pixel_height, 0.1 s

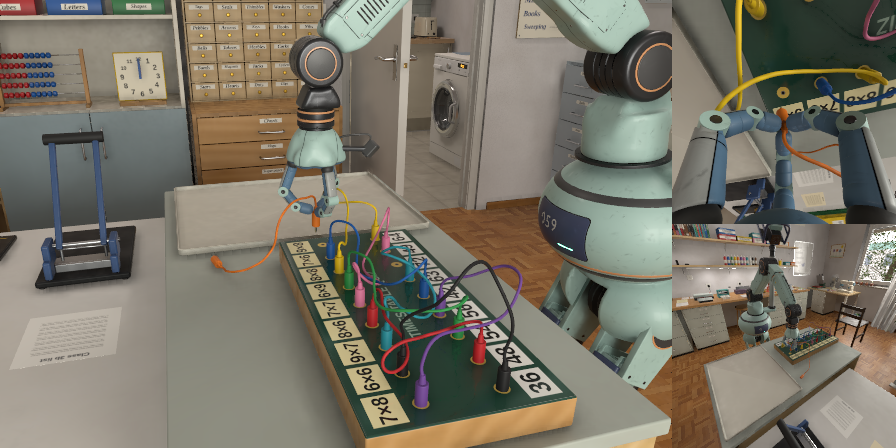R -34 338 903, -1 100 1, -51 0 -86, 8, tips 0 -12 132, 10 6 132, -11 6 132. Base. Camera 436, 0 37 93, 100 0 0

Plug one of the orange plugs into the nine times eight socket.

R320216093500500500492t500505497i491495494m508496495 B500500500
